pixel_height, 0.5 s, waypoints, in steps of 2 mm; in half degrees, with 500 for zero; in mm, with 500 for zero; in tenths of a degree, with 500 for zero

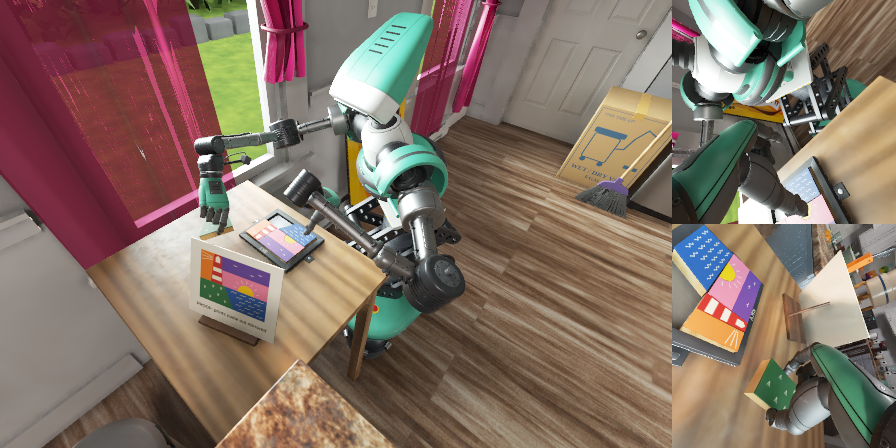R -329 659 655, -30 94 -15, 49 2 -87, 32, tips 15 13 124, 15 77 125, 7 45 63, -10 42 56, -22 42 51. L -21 599 615, -23 96 17, -65 -2 -76, 62, tips 15 6 125, 15 -99 126, 6 -43 74, -10 -40 66, -21 -39 60. Base. Camera 1532, 2 70 71, 100 -3 0

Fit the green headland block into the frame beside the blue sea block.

R236217439500433500484t501518497i501483497m500500500r500499500l501500500 L320220466500500500499t501500500i500500500m500500500r500500499l500500500 B500500500
